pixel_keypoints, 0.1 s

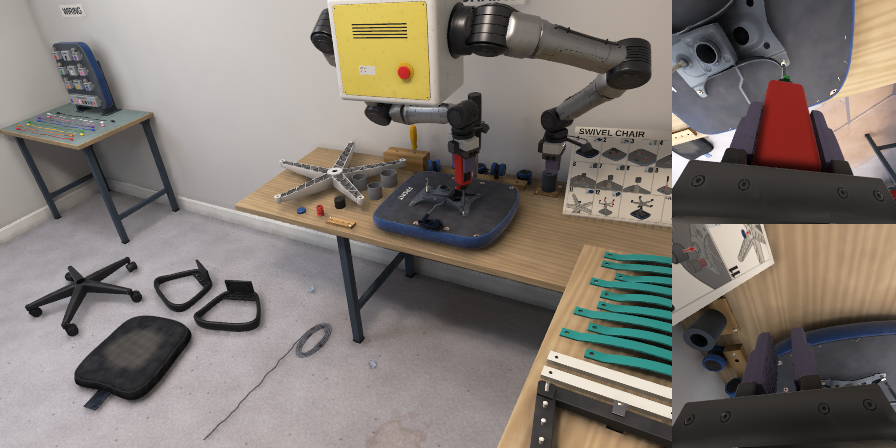R 722 -186 1693, 14 85 51, -54 50 -68, 18. L 413 -190 1644, 14 84 52, 43 42 -80, 42. Base. Camera 1640, -14 -84 -52

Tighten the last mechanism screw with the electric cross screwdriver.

R717365500 L625361502631418504621409499 B500500500
